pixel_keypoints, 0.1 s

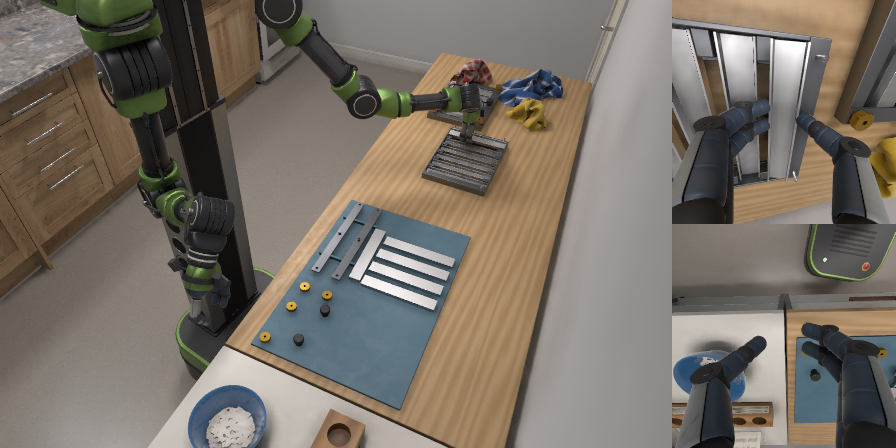R -274 190 1114, 0 72 69, 38 -64 67, 39, tips 0 -28 145, 12 27 147, -12 27 147. L 473 -316 1783, 13 58 81, 46 -76 47, 27, tips 0 21 145, 12 -22 146, -12 -22 146. Base. Camera 1904, 0 -72 -69

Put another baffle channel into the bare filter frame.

R366574500t500500500i500499500m500500500 L636325503633361499630370502t500487496i500511497m500512497 B500500500
